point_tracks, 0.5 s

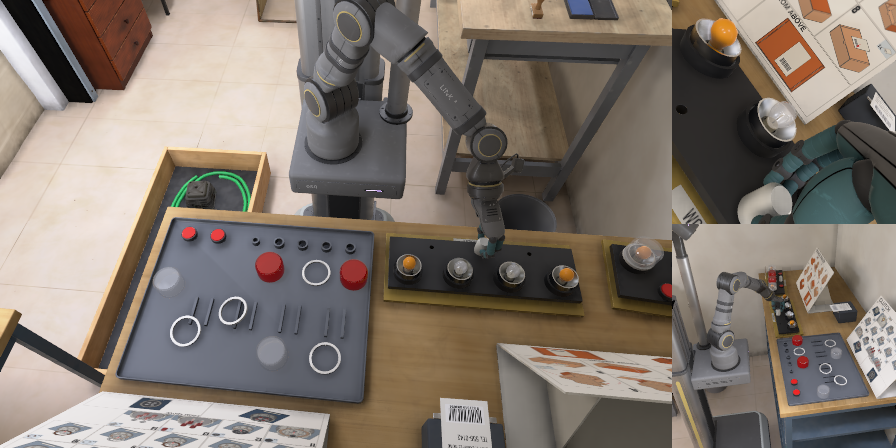R 301 41 917, 3 55 84, 12 83 -55, 20, tips 12 21 104, 20 52 106, 6 54 105. Base. Camera 1735, -3 -55 -83
0: (499.9, 209.4, 0.816)
1: (480.6, 235.0, 0.928)
2: (486.4, 251.7, 0.906)
3: (0.012, 0.021, 0.104)
4: (0.020, 0.052, 0.106)
5: (0.006, 0.054, 0.105)
base: (0.000, 0.000, 0.000)

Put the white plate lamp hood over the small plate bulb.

0: (500.1, 209.5, 0.817)
1: (480.0, 233.9, 0.930)
2: (486.7, 253.2, 0.904)
3: (0.012, 0.017, 0.105)
4: (0.021, 0.056, 0.106)
5: (0.005, 0.057, 0.105)
